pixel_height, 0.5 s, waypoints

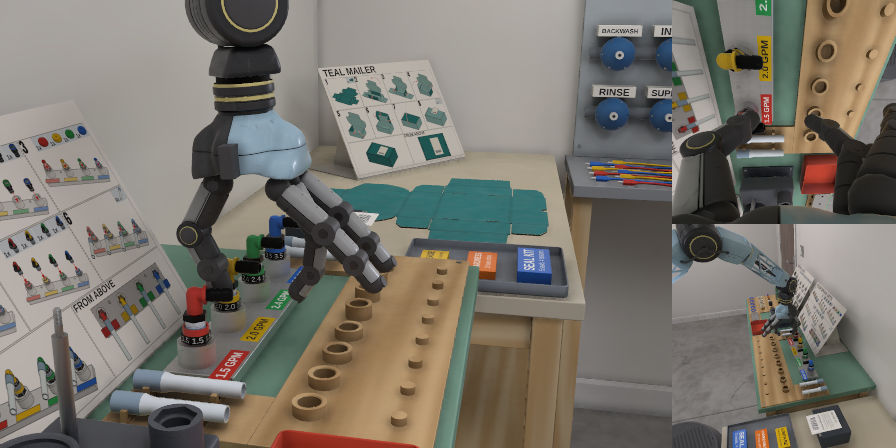R -78 280 768, 6 100 -1, 97 -6 -23, 62, tips 0 -46 176, 30 125 157, 0 39 178, -30 124 157. Camera 375, 0 28 96, 100 0 0

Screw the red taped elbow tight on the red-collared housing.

R263285094500499499486t500508499i500500500m500501500r500500500
